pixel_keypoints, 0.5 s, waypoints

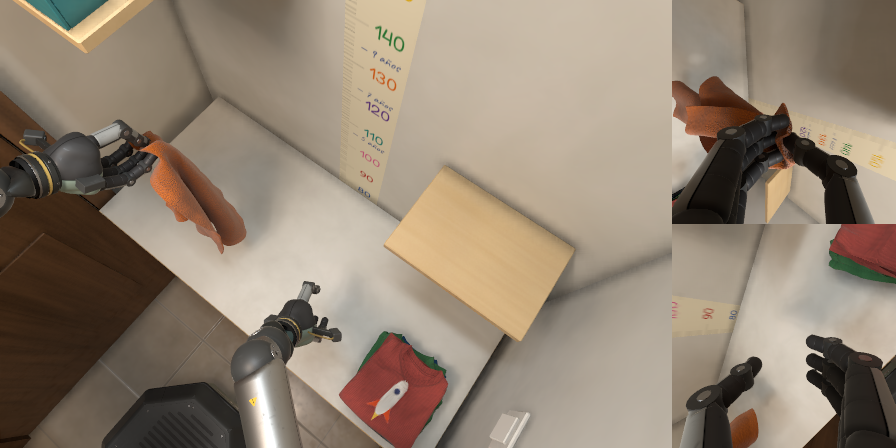R -47 179 939, 29 -14 95, -5 99 16, 50, tips 0 -35 145, 23 33 147, 0 33 147, -23 33 147. L -319 -127 701, 50 -38 77, 37 -71 -59, 3, tips 0 8 142, 23 -4 144, 0 -13 147, -23 -5 145. Base. Camera 1176, 1 -35 -94

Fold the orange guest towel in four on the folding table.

R457650500478595500477645501t500499500i500500500m500500500r500500500 L233413500306376502304390498t500491496i500501500m500511496r500503499 B500500500
